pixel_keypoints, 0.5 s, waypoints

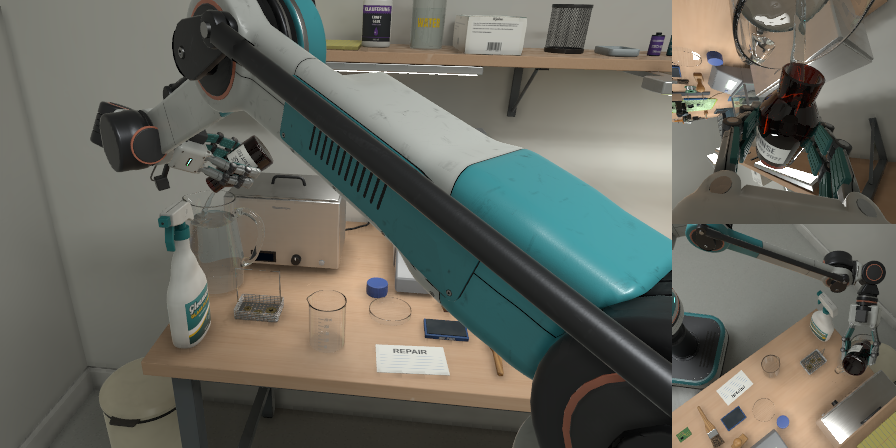R -195 -124 997, 70 16 69, -40 -72 57, 69. Camera 583, 2 -91 -41

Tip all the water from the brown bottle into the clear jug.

R346390500408422501396390493
